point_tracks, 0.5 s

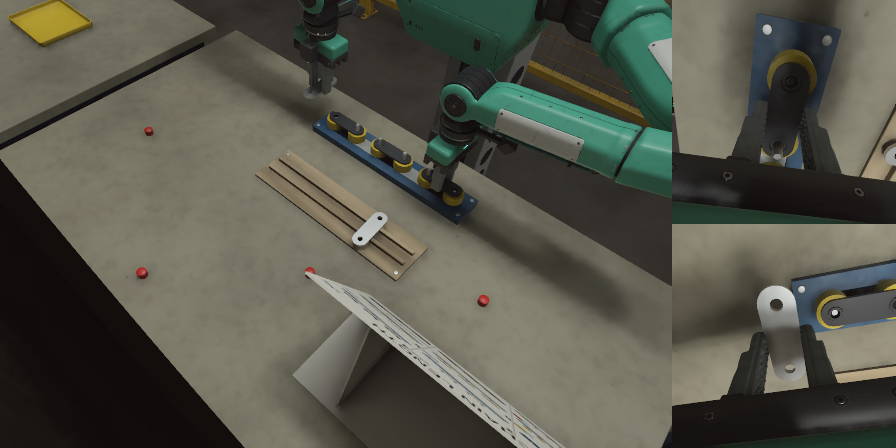R -35 -308 1035, -4 60 80, 73 56 -39, 29. L 212 -89 936, -2 59 80, -68 58 -44, 29. Base. Camera 742, 2 -60 -80
0: (319.8, 32.1, 0.939)
1: (311.2, 77.8, 1.044)
2: (327.3, 87.7, 1.025)
10: (455.3, 133.2, 0.839)
11: (434.4, 185.1, 0.925)
12: (448.8, 171.8, 0.947)
base: (0.000, 0.000, 0.000)

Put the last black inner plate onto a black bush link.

0: (319.8, 31.9, 0.939)
1: (312.9, 78.8, 1.042)
2: (325.4, 86.5, 1.027)
10: (455.3, 132.5, 0.839)
11: (432.9, 185.9, 0.922)
12: (450.2, 169.9, 0.948)
